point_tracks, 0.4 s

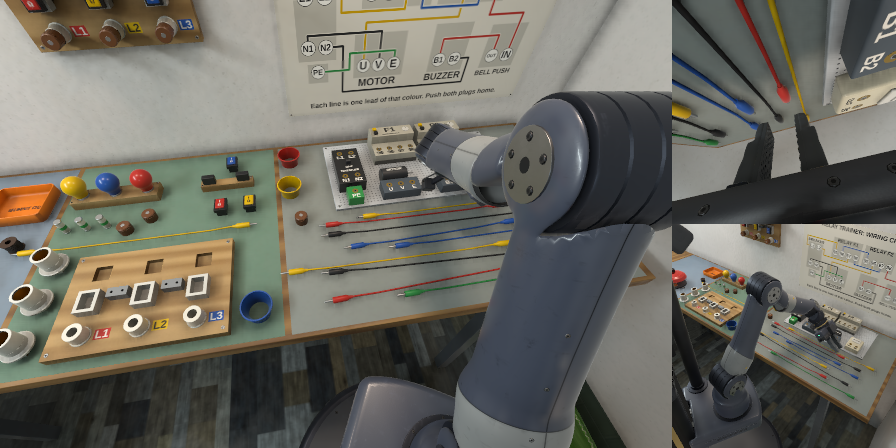R 354 -67 675, 76 31 58, -15 -78 61, 24. Base. Head 20 52. Camera 545, 0 -61 -79
0: (467.9, 170.7, 0.605)
1: (500.1, 200.0, 0.662)
2: (490.8, 185.7, 0.688)
base: (0.000, 0.000, 0.000)
head: (0.347, 0.908)

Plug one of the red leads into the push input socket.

0: (470.4, 178.7, 0.633)
1: (500.2, 204.8, 0.692)
2: (492.9, 193.4, 0.713)
